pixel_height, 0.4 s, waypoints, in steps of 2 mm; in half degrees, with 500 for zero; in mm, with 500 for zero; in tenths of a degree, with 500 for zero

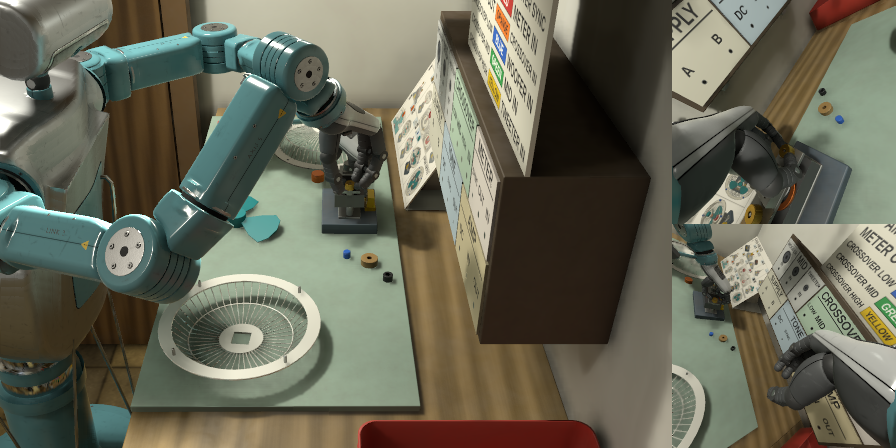R 24 534 932, 0 100 0, 78 0 62, 24, tips 15 28 124, 24 66 125, 6 66 126. L 36 771 1318, 1 100 0, -89 1 45, 5, tips 22 -33 107, 18 -61 109, 6 -45 63. Base. Camera 1671, 0 54 84, 100 -1 0

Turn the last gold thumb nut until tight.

R349179569500500500501t500500500i500500500m500500500 L350187450500501500508t500506499i499493499m500500501 B500500500
